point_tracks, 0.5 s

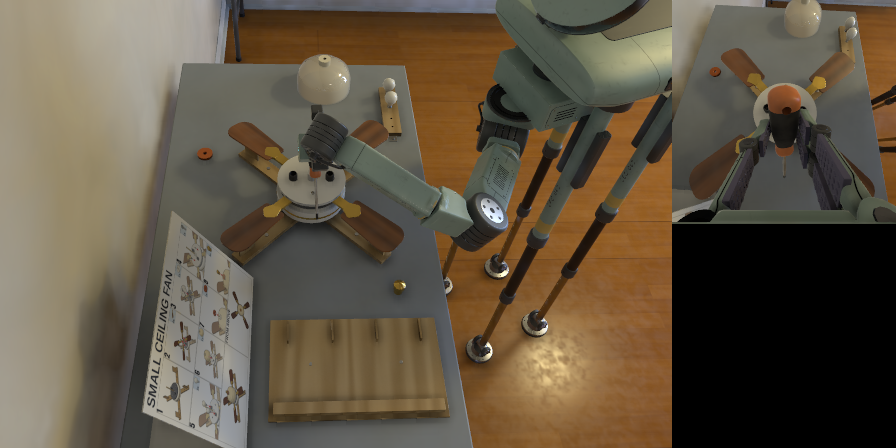R -47 -153 1367, -11 2 99, 99 -6 11, 32. Base. Camera 2042, 5 -61 -79
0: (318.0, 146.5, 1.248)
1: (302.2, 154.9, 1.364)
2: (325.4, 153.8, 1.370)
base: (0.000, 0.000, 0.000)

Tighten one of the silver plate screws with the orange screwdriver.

0: (315.6, 121.2, 1.260)
1: (303.9, 150.3, 1.369)
2: (322.1, 149.4, 1.373)
